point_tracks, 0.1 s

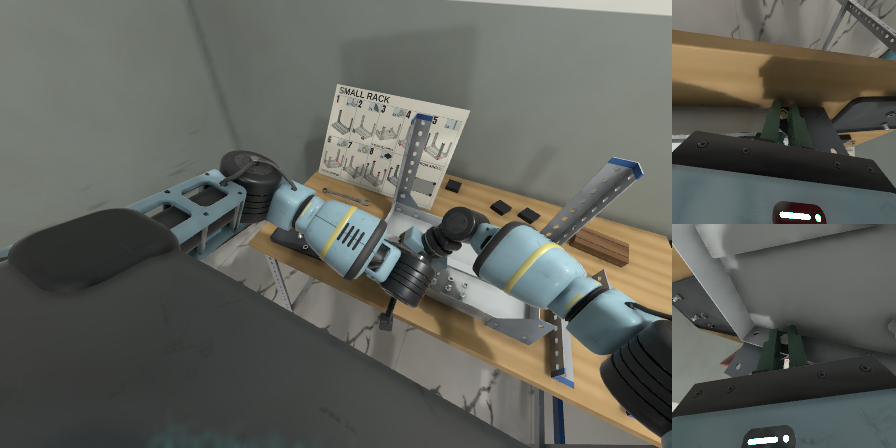R 146 114 633, -56 53 64, 75 65 12, 12. L 125 138 615, 3 22 98, -85 -50 14, 12. Base. Head 28 49. Camera 576, 0 -66 -75
0: (429.6, 245.5, 0.556)
1: (387.4, 263.6, 0.631)
2: (396.5, 271.4, 0.635)
10: (395.3, 278.5, 0.498)
11: (379.7, 275.1, 0.617)
12: (391.2, 282.0, 0.612)
base: (0.000, 0.000, 0.000)
head: (0.494, 0.850)

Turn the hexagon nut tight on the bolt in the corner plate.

0: (429.4, 245.7, 0.556)
1: (388.8, 265.1, 0.632)
2: (394.4, 270.0, 0.634)
10: (407.4, 287.3, 0.497)
11: (382.5, 276.4, 0.614)
12: (388.6, 281.3, 0.616)
